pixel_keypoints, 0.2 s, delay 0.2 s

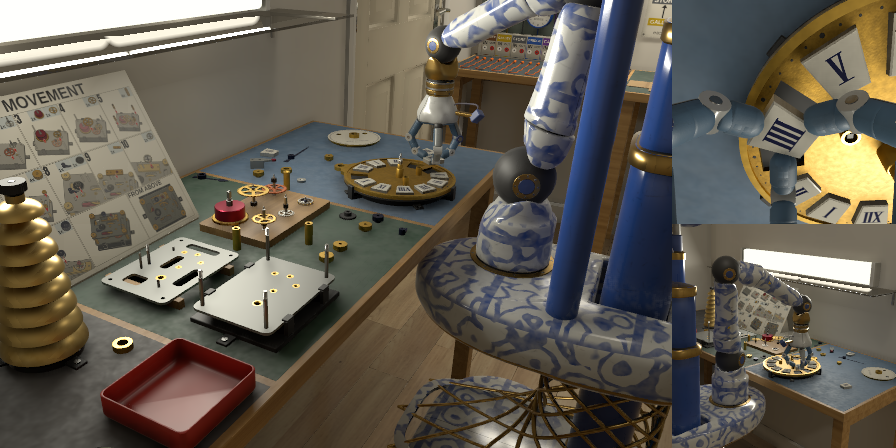R 216 -140 1381, -2 91 42, -90 17 -41, 29, tips 0 -22 131, 20 11 132, -20 11 132. Base. Camera 1269, 2 -91 -41

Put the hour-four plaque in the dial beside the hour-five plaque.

R599326500601404498589407501t500504498i490497495m510497495 B500500500
